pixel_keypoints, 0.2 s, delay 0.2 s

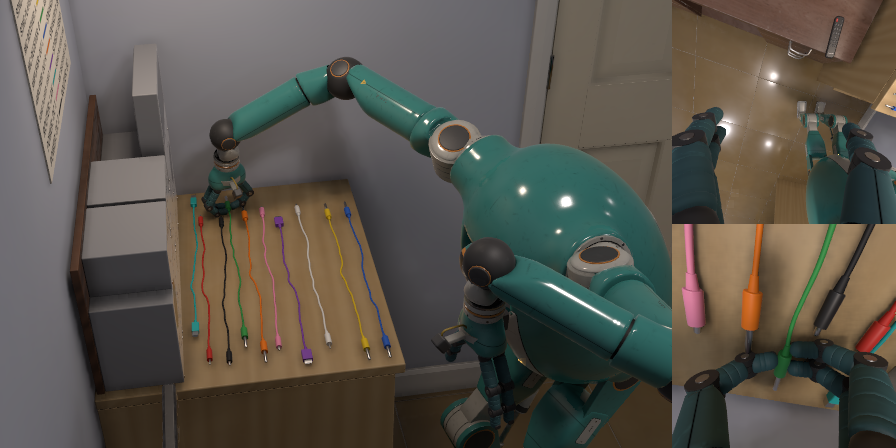R -261 -33 2296, -5 71 70, -89 29 -36, 9, tips 0 -14 129, 12 14 128, -12 10 130. L 214 245 1449, 1 81 58, -42 -53 74, 126, tips 0 75 145, 12 -74 147, -12 -74 147. Base. Camera 1305, -1 -81 -58

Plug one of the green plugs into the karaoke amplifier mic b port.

R392426502397479501390483503t500522484i500483491m500481487 L644648500 B500500500
